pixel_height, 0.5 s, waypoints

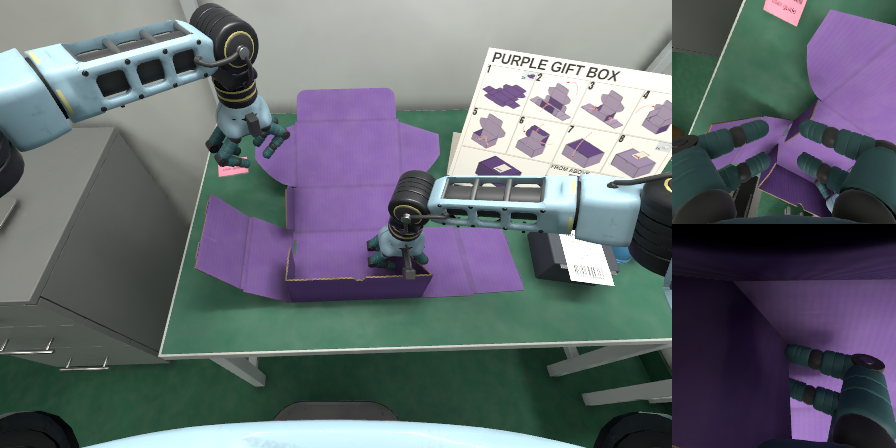R 123 631 311, 1 100 0, -100 1 -4, 0, tips 19 -8 109, 19 8 108, -19 6 107, -19 -6 108. L -155 451 436, -4 100 0, 82 3 58, 25, tips 19 21 109, 19 -21 109, -19 -21 109, -19 21 109. Base. Head 0 57. Camera 641, 0 84 54, 100 0 0

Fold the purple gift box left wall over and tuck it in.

R393261007500501500501t500508496i500491493m500496497r500505497 L288178129517565501499t500500500i500500500m500500500r500500500 B500500500
